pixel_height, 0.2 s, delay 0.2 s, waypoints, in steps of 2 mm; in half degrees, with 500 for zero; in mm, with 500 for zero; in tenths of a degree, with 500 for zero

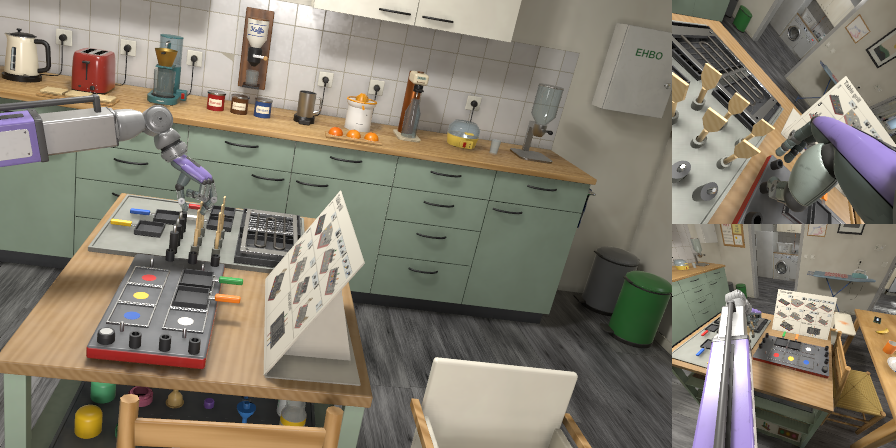R -262 564 1494, 0 99 -14, 100 1 9, 29, tips 15 26 122, 24 70 123, 7 70 123, -9 31 79, -18 32 70. Base. Camera 1580, 6 34 94, 99 -17 0

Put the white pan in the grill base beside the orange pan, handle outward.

R194199511500468500499t500500500i500500500m500501500r500500500l500500501 B500500500
